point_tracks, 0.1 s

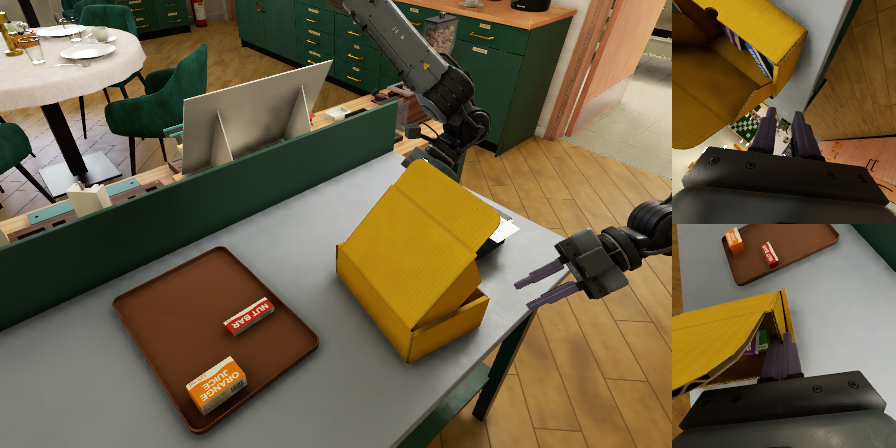R 122 -31 831, -61 77 18, -47 -54 70, 2. L 300 108 644, -84 50 21, 43 85 -30, 24. Base. Camera 628, 0 -78 -63
0: (435.2, 159.9, 0.809)
1: (399.2, 210.5, 0.823)
2: (392.9, 204.9, 0.838)
10: (603.3, 255.4, 0.619)
11: (536.0, 305.5, 0.638)
12: (519.9, 279.9, 0.651)
base: (0.000, 0.000, 0.000)

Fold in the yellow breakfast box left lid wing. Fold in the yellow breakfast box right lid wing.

0: (435.1, 160.1, 0.809)
1: (399.5, 211.0, 0.822)
2: (392.6, 204.9, 0.839)
10: (606.7, 255.3, 0.602)
11: (533.3, 302.0, 0.637)
12: (518.9, 276.0, 0.645)
